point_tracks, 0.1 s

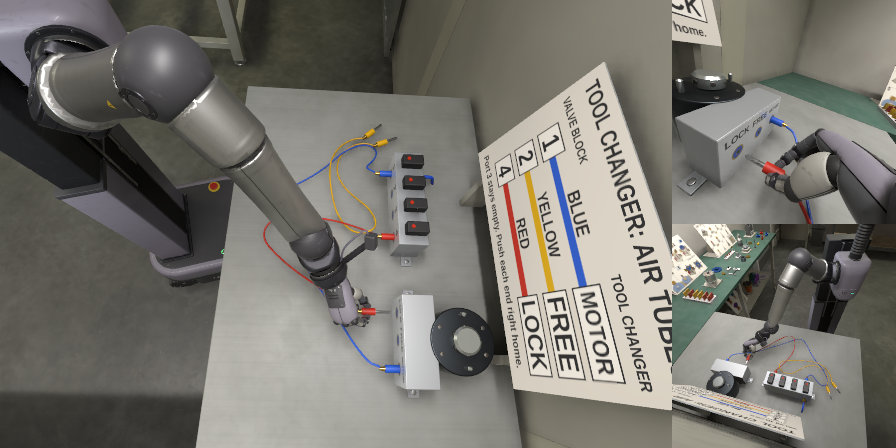R 57 166 640, 51 32 80, -2 93 -36, 1, tips 14 30 104, 13 50 105, 6 37 53, -8 29 54. Base. Camera 705, 5 -35 -93
0: (332.8, 301.8, 0.544)
1: (364.9, 304.2, 0.644)
2: (365.0, 315.5, 0.637)
3: (0.014, 0.030, 0.104)
4: (0.013, 0.050, 0.105)
5: (0.006, 0.037, 0.053)
6: (-0.008, 0.029, 0.054)
base: (0.000, 0.000, 0.000)

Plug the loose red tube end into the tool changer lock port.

0: (334.1, 301.9, 0.545)
1: (366.0, 304.6, 0.644)
2: (366.2, 315.3, 0.637)
3: (0.015, 0.050, 0.095)
4: (0.016, 0.033, 0.098)
